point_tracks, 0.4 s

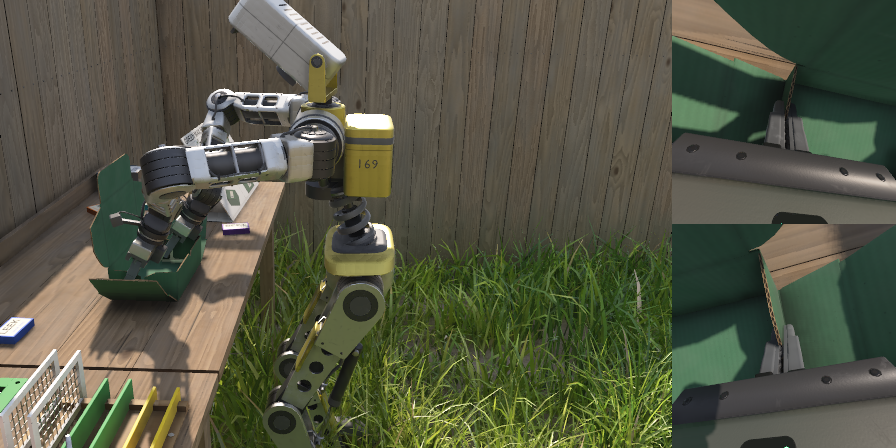R -456 74 1717, -58 76 30, 4 -34 94, 2. L -482 129 1493, -49 81 32, 4 -35 94, 2. Base. Camera 1483, 2 -94 -35
0: (188.4, 216.7, 1.681)
1: (164.5, 252.2, 1.707)
2: (166.9, 249.0, 1.727)
10: (148.9, 236.8, 1.454)
11: (130.4, 276.1, 1.503)
12: (127.2, 280.1, 1.482)
base: (0.000, 0.000, 0.000)

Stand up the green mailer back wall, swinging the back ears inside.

0: (190.2, 219.5, 1.685)
1: (165.9, 254.3, 1.711)
2: (168.0, 251.4, 1.730)
10: (148.8, 235.9, 1.453)
11: (132.3, 272.8, 1.515)
12: (125.0, 282.0, 1.468)
